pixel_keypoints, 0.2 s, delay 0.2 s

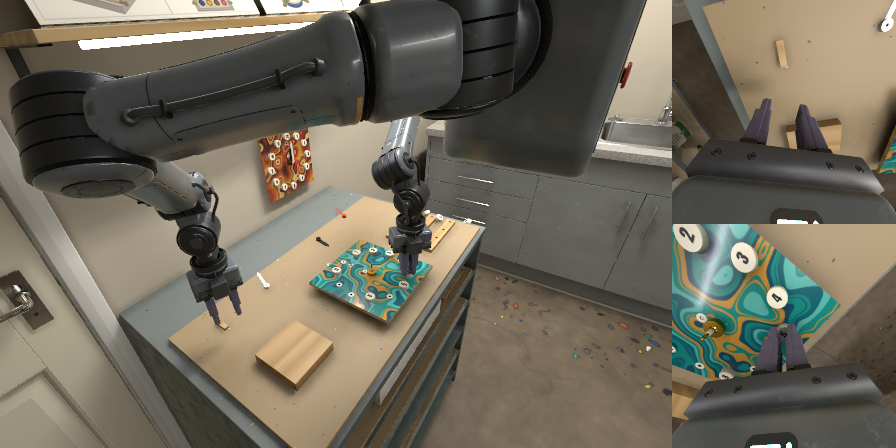R 188 116 873, 7 85 52, 99 -13 8, 12. L -240 193 733, 7 85 52, 85 -32 41, 36. Base. Camera 633, -7 -85 -52

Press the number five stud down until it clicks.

R572507499 L376567498403622498378639498 B500500500
